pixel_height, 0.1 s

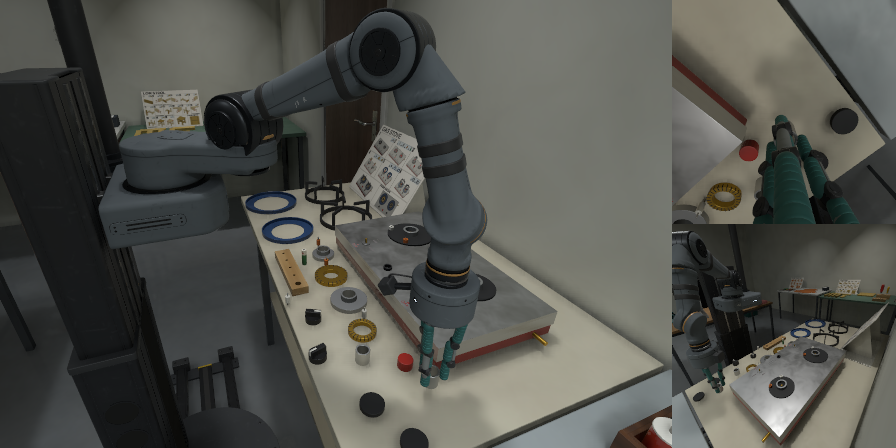R 171 519 463, 1 100 0, 35 -1 -94, 28. Base. Camera 588, 0 45 89, 100 -1 0

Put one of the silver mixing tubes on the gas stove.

R439342109500500501472 B500500500
